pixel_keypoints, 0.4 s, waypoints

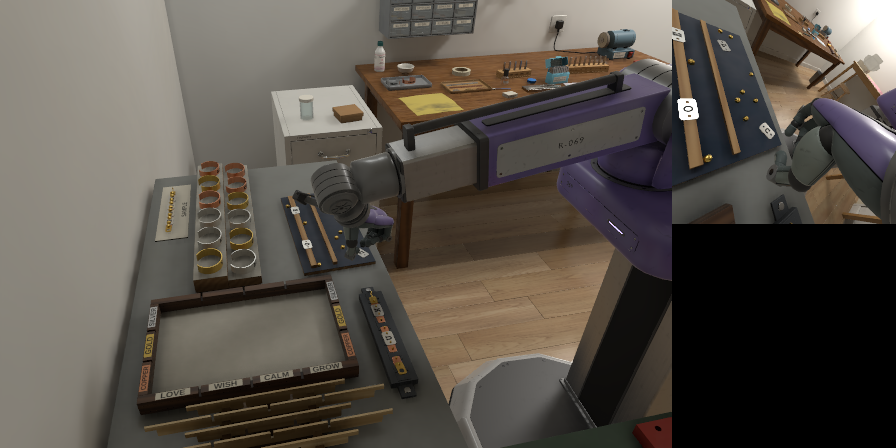R 53 53 1003, 1 83 56, 58 -47 67, 10, tips 17 27 104, 18 69 106, 6 36 87, -8 31 78, -18 33 70. Base. Camera 652, -1 -83 -56

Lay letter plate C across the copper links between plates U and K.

R526471535521548536529540529i500500500m500500500r500500500l500500501 B500500500
